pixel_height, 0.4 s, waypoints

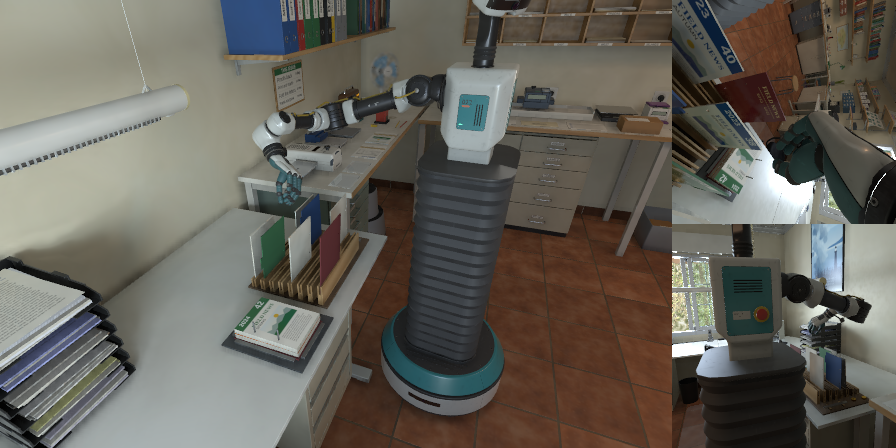R -178 526 1043, -22 82 -52, 93 3 -35, 14, tips 15 32 124, 21 61 126, 4 61 125, -13 61 121, -27 63 109. Base. Camera 864, -2 51 86, 100 4 0

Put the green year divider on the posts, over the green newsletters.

R285199338500500500501t500500500i500500500m500500500r500501501l500500500 B458452501
